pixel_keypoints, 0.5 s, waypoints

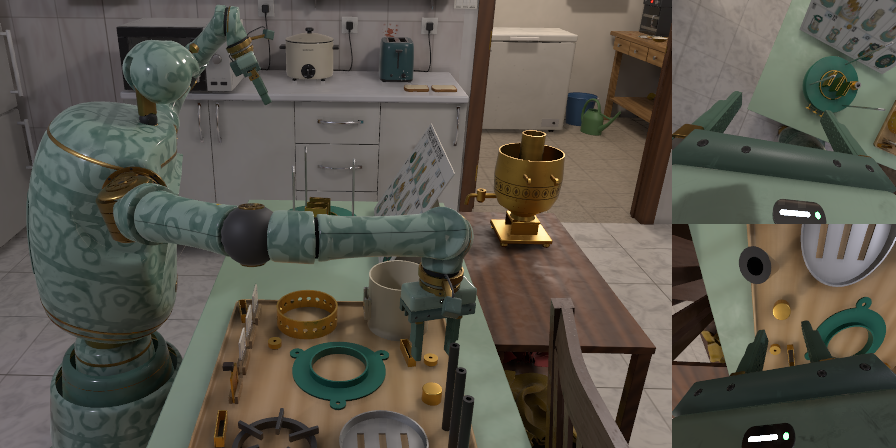R 160 206 1014, -2 91 41, -96 10 -26, 48. L -193 -349 1661, 41 80 44, 18 40 -90, 110. Base. Camera 705, 1 -91 -41

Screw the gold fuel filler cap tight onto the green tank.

R602628513615716511577724514 L407245500 B500500500
